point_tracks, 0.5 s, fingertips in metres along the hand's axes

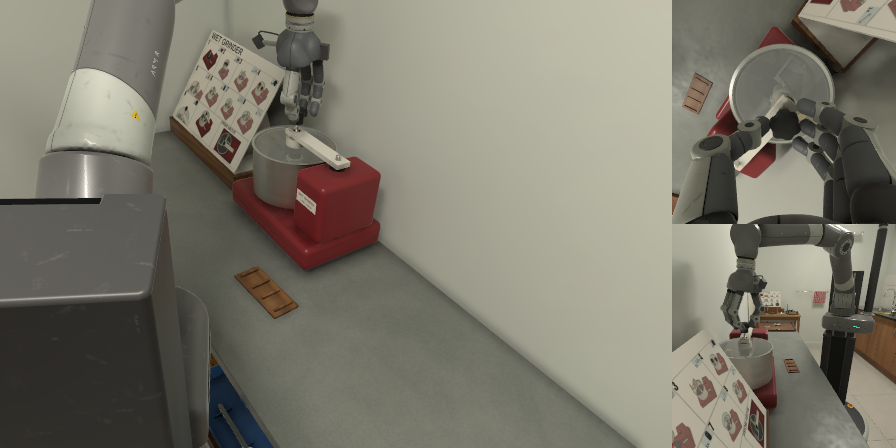R -86 -264 1066, -7 79 60, 27 -57 78, 38, tips 0 -30 176, 30 25 178, 0 31 179, -30 24 178. Base. Camera 691, 12 -81 -57
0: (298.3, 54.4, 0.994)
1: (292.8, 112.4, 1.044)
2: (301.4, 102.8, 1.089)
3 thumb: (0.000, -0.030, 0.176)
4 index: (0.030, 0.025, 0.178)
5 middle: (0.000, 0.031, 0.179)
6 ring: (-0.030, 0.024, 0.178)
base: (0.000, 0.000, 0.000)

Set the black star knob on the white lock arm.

0: (297.5, 61.6, 1.002)
1: (293.4, 117.5, 1.058)
2: (299.7, 110.3, 1.092)
3 thumb: (0.000, -0.026, 0.175)
5 middle: (0.000, 0.024, 0.177)
